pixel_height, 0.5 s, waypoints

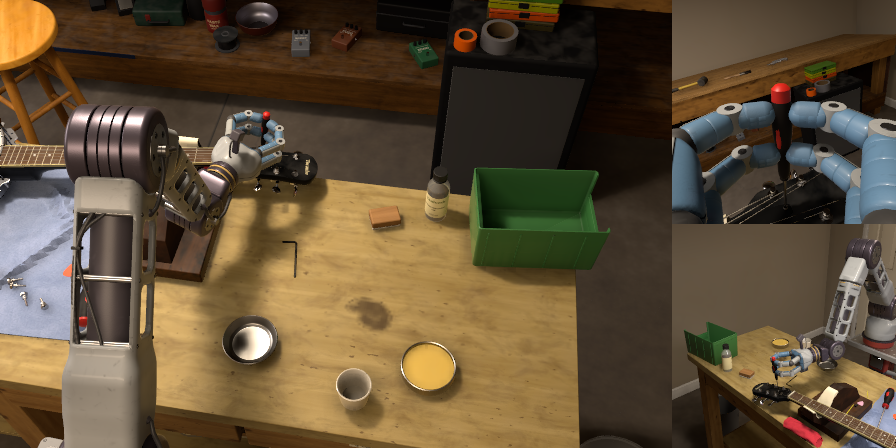R -157 1018 1034, 45 8 89, 87 18 -46, 9, tips 19 -13 130, 18 12 130, -18 9 131, -18 -11 131. Base. Camera 1194, -2 79 61, 100 2 0

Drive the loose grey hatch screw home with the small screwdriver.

R267125174487570501491t499516489i499473476m500479485r500526479 B500500500
